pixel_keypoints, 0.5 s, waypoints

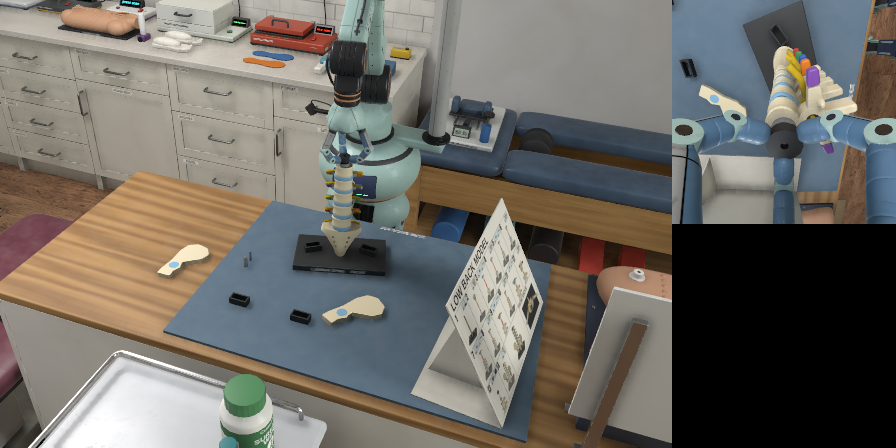R 21 -152 1524, -3 83 56, 80 -32 51, 25, tips 0 -21 132, 18 10 132, -17 10 132. Base. Camera 1054, 3 -82 -57

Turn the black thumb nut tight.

R510334500502402510513405489t500504498i492497496m506496496 B500500500
